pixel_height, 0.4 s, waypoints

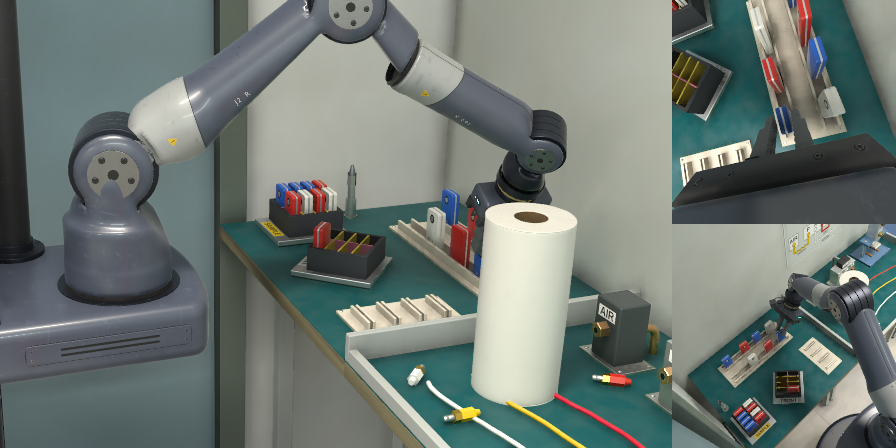R 252 601 1594, -20 86 48, 92 0 38, 24. Base. Camera 677, 1 34 94, 100 -3 0

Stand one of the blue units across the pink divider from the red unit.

R486244071 B500500500
